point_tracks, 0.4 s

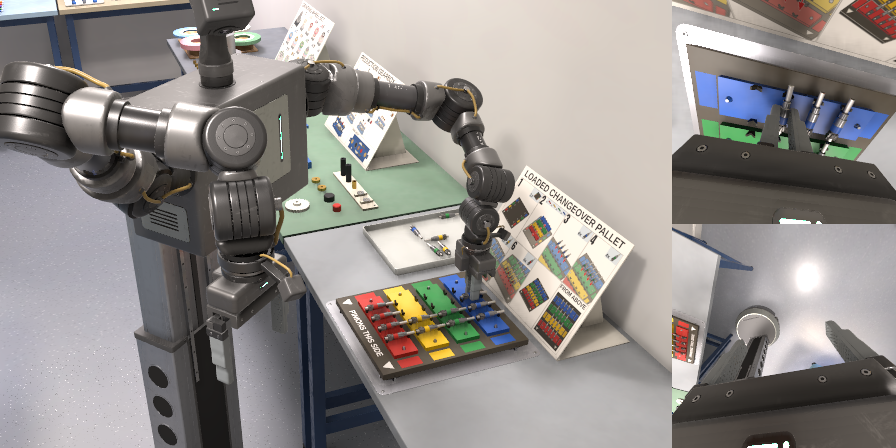R -109 163 1031, 1 87 49, -52 42 -74, 110. L 322 162 1848, 1 87 49, 34 46 -82, 13. Base. Camera 1107, -1 -87 -49
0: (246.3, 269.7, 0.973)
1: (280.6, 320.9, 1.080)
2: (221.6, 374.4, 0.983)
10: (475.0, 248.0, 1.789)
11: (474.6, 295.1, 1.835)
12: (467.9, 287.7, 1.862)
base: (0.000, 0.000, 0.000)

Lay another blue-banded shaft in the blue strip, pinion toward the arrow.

0: (246.5, 269.8, 0.973)
1: (280.8, 321.0, 1.080)
2: (221.8, 374.5, 0.983)
10: (474.9, 249.6, 1.791)
11: (475.6, 297.8, 1.832)
12: (466.8, 288.0, 1.868)
